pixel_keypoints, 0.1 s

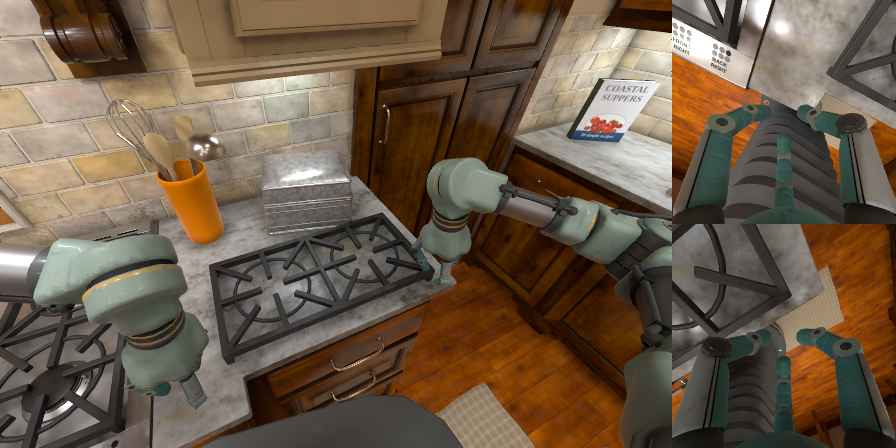R 225 103 621, 11 72 69, 81 34 -48, 34, tips 0 -25 146, 22 13 147, -21 12 147. L -229 237 419, -13 78 61, 18 -59 79, 35, tips 0 26 147, 22 -12 147, -22 -13 147. Base. Head -14 41. Camera 588, 0 -75 -66

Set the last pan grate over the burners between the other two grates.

R588486608573532594594545598t500500500i500500500m500500500 L395701455408731466390798450t500501500i500500500m500500500 B500500500
